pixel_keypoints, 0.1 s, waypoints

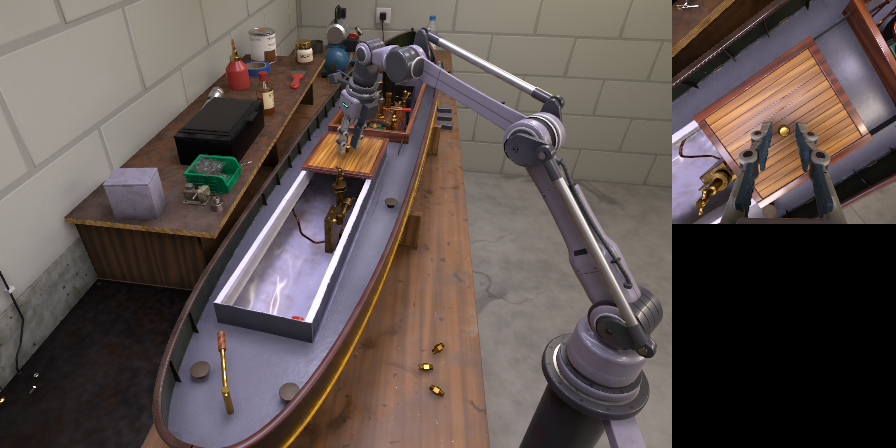R 31 -196 1112, -17 65 74, 77 -38 51, 31. Camera 1588, 0 -80 -59

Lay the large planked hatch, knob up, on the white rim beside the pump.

R522314499503383497520372500
